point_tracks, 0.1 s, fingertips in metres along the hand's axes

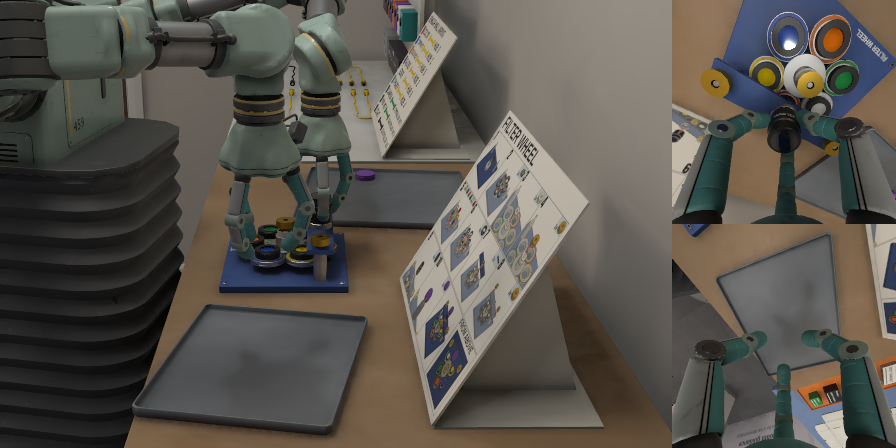R -91 19 1190, -1 94 34, 54 29 -79, 46, tips 0 -31 146, 27 16 147, -27 15 146. L -25 -26 1506, -1 94 33, -90 -16 41, 31, tips 0 24 146, 18 -15 146, -23 -7 146. Base. Camera 573, 1 -94 -33
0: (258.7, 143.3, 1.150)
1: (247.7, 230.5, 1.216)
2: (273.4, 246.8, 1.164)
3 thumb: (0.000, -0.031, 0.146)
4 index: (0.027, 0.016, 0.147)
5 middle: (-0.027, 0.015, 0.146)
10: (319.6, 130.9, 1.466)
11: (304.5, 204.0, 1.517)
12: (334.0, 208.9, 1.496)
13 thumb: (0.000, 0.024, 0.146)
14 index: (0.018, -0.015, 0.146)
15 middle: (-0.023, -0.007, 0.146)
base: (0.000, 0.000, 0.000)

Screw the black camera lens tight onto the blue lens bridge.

0: (259.1, 143.3, 1.150)
1: (248.0, 230.5, 1.216)
2: (273.7, 246.8, 1.164)
3 thumb: (0.000, -0.030, 0.146)
5 middle: (-0.026, 0.015, 0.146)
10: (319.2, 130.2, 1.466)
11: (303.8, 204.0, 1.514)
12: (335.1, 207.7, 1.498)
13 thumb: (0.000, 0.025, 0.146)
14 index: (0.020, -0.015, 0.146)
15 middle: (-0.024, -0.008, 0.146)
